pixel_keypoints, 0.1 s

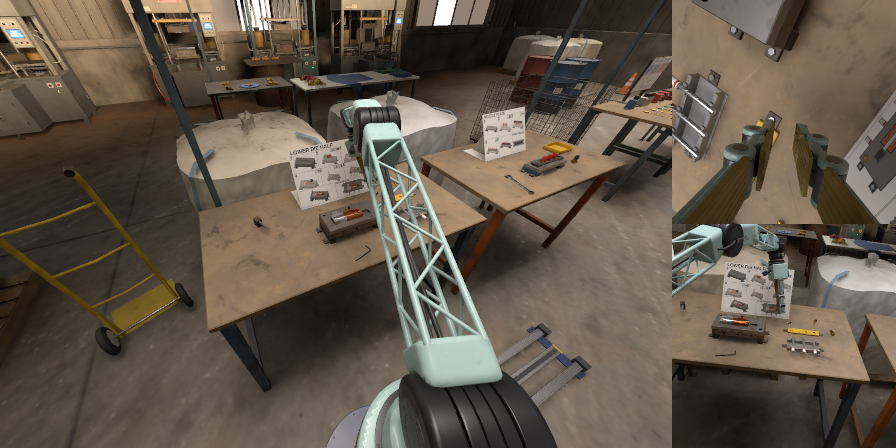R 187 -211 1238, 35 83 44, -65 -13 75, 24. Base. Camera 775, 0 -75 -67

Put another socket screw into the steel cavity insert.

R538401513543435528536433521
